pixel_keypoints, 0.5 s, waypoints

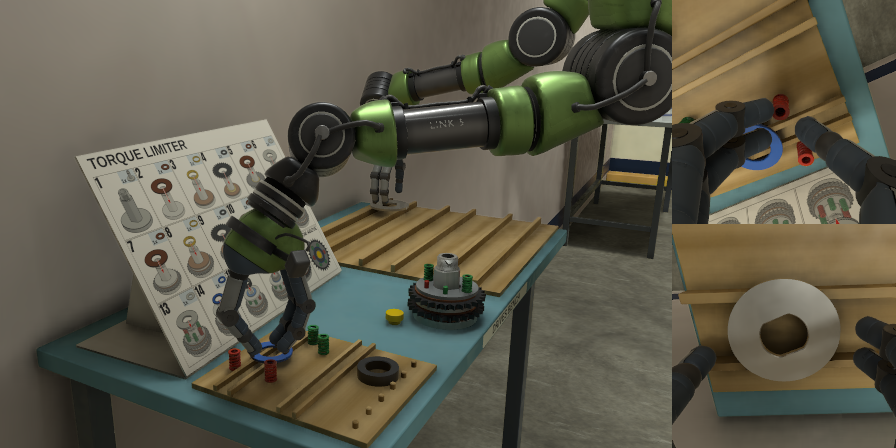R 124 -74 1469, 0 96 27, -45 24 -86, 95, tips 0 -57 145, 12 56 147, -12 56 147. L -79 132 738, 0 96 28, -88 13 -46, 15, tips 0 16 146, 12 -15 146, -12 -15 147. Base. Camera 392, 0 -96 -28

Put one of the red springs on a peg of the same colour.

R554373500t500499500i500500500m500500500 L428554509415704507446693510t500502500i500498500m500498500 B500500500
